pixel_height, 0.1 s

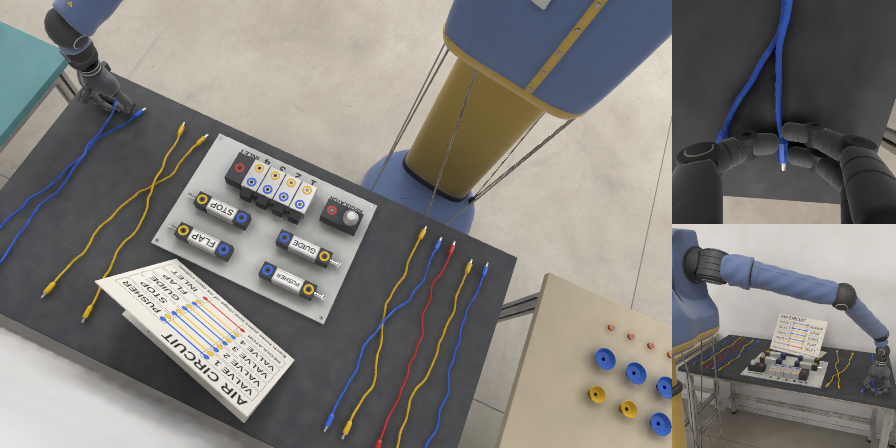R -535 1249 778, 1 100 1, -92 0 39, 5, tips 0 -17 158, 15 6 159, -15 15 160. Base. Camera 1251, 10 94 32, 99 -10 0

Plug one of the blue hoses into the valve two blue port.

R115106001500500500495t500507497i500494497m500494497 B500500500
